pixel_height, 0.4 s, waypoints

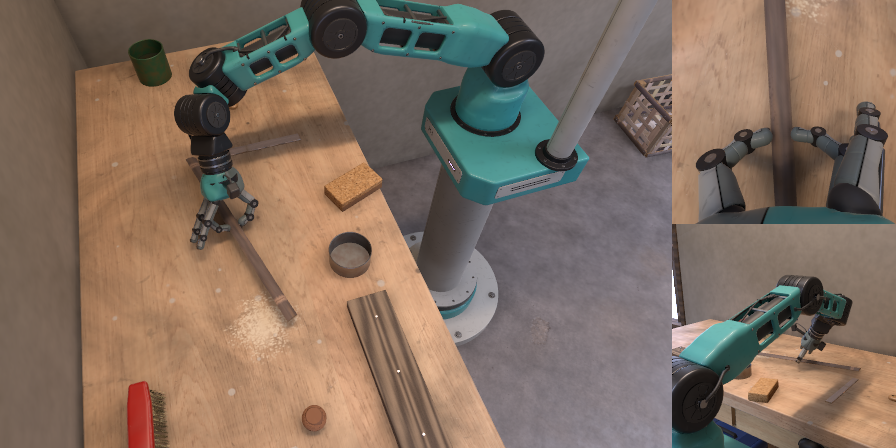R -202 786 543, 15 86 -48, -84 -14 -53, 17, tips 0 -19 108, 19 75 117, 0 13 109, -19 76 116. Camera 811, 0 82 58, 100 0 0

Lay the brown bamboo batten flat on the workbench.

R237212011500489501485t500503499i500505497m500495498r500501499
